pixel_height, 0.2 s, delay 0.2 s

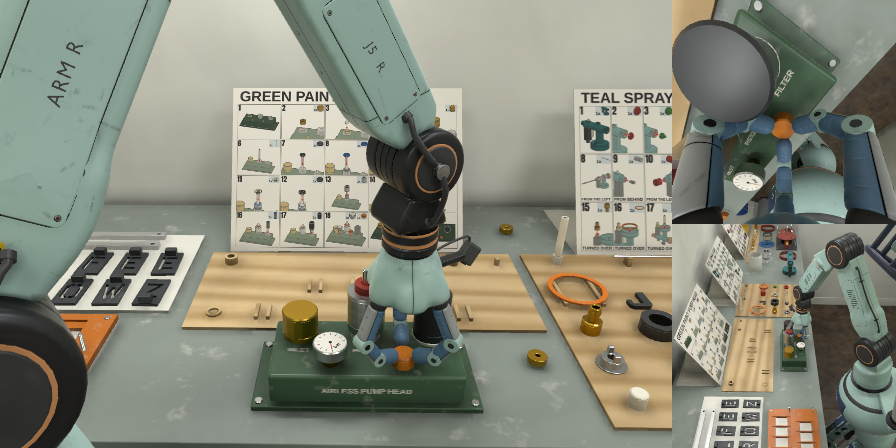R 80 443 527, 1 100 0, 1 0 -100, 22, tips 0 -20 132, 16 9 132, -16 9 132. Base. Camera 501, 0 45 89, 100 0 0

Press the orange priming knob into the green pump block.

R402358053500500500485t500510495i487492491m513492491
